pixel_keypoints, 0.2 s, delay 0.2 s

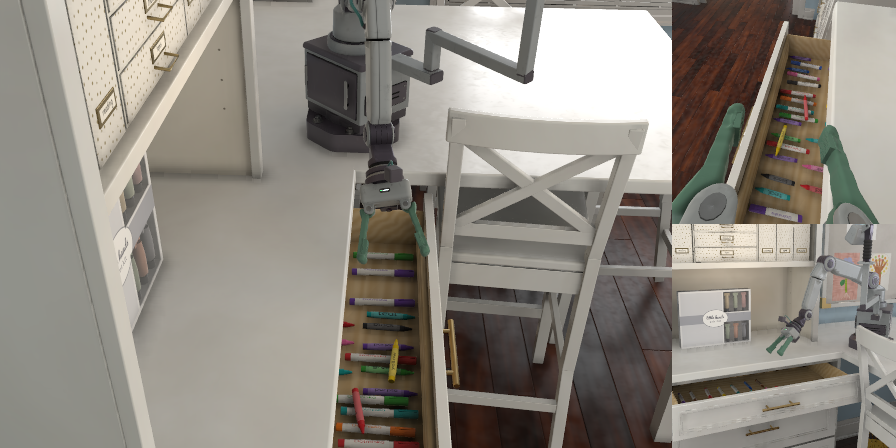R 98 48 1280, 10 96 -25, -98 13 13, 92. Camera 1727, 0 -83 -56

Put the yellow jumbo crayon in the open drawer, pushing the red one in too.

R546416485588510483518523485
